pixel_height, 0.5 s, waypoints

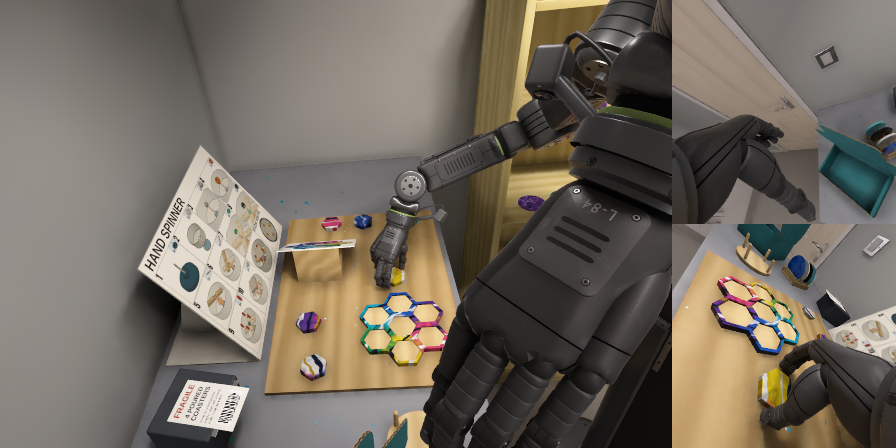R 56 725 735, 0 100 0, -61 0 -79, 56, tips 13 5 105, 20 74 106, 5 73 105, -9 34 56, -18 33 50. L 71 230 145, 0 100 0, 82 0 57, 81, tips 13 10 103, 18 -89 104, 3 -90 105, -11 -90 102, -24 -88 86. Base. Camera 749, -6 61 79, 100 10 0

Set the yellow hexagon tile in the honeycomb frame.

R393274023500500500491t500504500i500494500m500494500r500500500l501500500 L506379519500500500500 B500500500
